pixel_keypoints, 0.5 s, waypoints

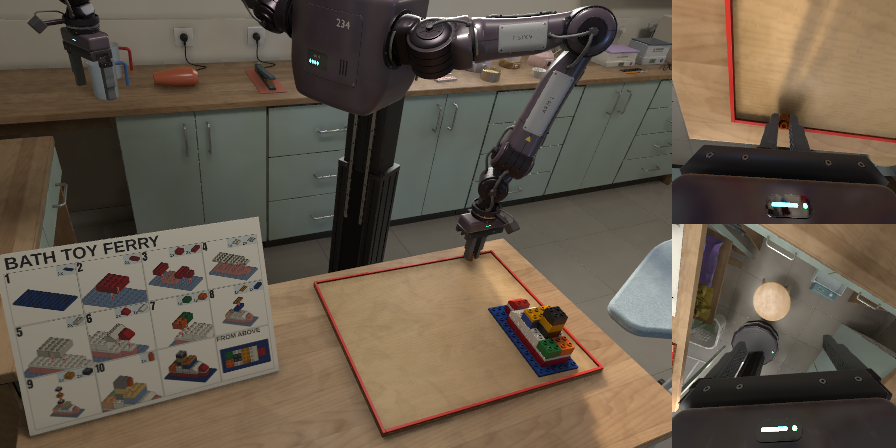R -543 -310 1090, -8 81 57, -79 -40 46, 110. L 351 77 1246, -8 81 58, -92 16 -36, 14. Base. Camera 779, 8 -81 -57

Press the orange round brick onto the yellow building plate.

R249212500 L658469459640531462649528460 B500500500
